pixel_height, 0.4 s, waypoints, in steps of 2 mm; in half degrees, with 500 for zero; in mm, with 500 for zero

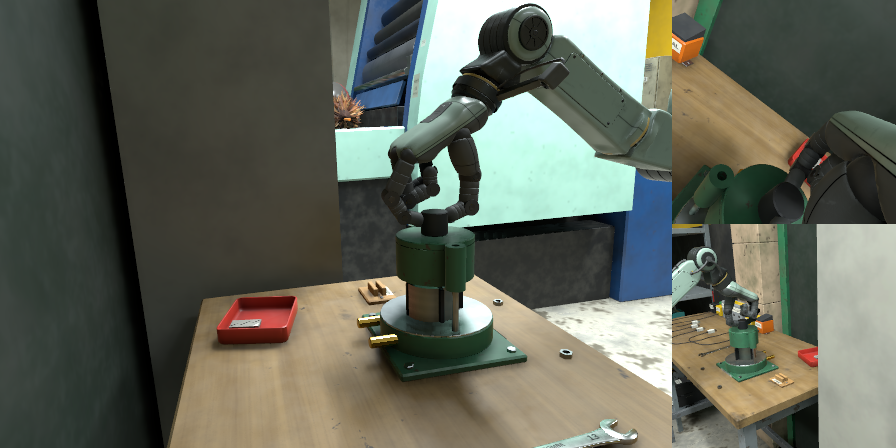R 118 132 576, 1 100 0, -98 1 -20, 15, tips 23 32 129, 23 79 131, 8 54 75, -13 51 67. Camera 1110, -1 21 98, 100 5 0

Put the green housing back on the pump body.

R432233483500500500485t501514494i503484493m500500500r500500500
